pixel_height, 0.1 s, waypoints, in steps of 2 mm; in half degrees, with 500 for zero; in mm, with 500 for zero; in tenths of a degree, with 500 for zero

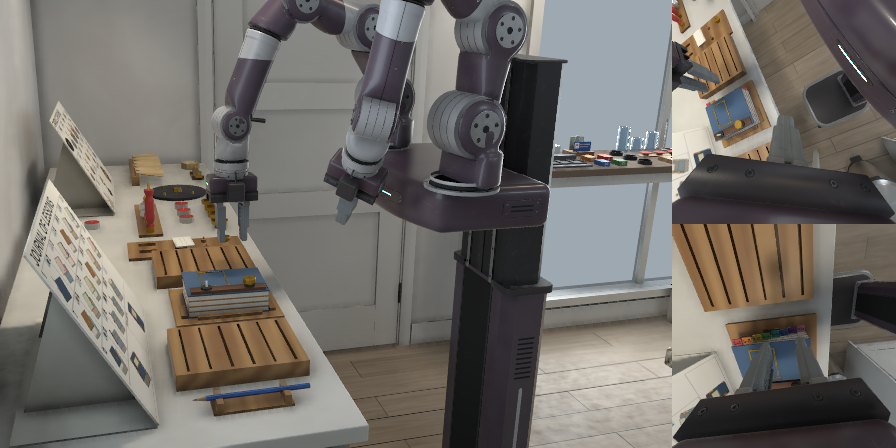R -196 441 1393, 0 100 -2, 94 1 35, 34. L 25 354 1253, -19 85 49, 89 36 -28, 0. Base. Camera 1426, 1 28 96, 100 -3 0

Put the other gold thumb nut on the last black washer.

R226227491501543500500 L343214536500500500501 B500500500
